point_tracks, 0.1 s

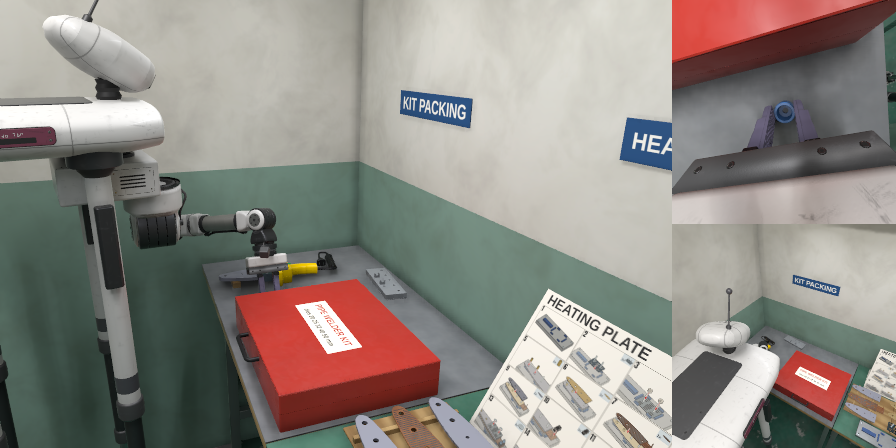R -185 209 1469, 12 99 -1, -94 11 -34, 27. Base. Camera 676, 1 -95 -30
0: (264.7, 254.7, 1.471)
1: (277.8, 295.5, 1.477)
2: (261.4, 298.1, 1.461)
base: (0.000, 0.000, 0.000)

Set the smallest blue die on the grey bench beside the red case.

0: (265.1, 256.6, 1.472)
1: (280.4, 297.1, 1.482)
2: (258.9, 300.4, 1.460)
